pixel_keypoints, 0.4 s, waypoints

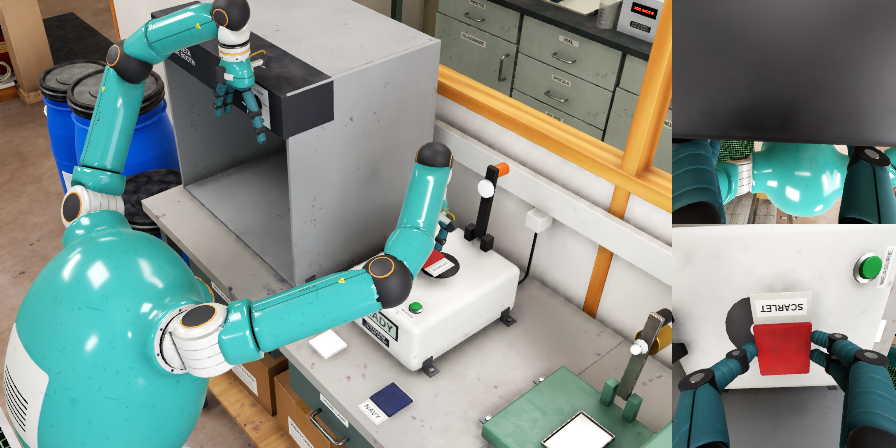R 193 62 1592, 0 80 60, -78 38 -50, 57, tips 0 -38 145, 12 36 147, -12 36 147. L -194 -208 1521, 1 80 60, 61 47 -63, 126, tips 0 75 145, 12 -74 147, -12 -74 147. Camera 1191, -1 -80 -60

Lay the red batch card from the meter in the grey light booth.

R528502460536559463519583460t500513498i500490499m500490499 L400267500
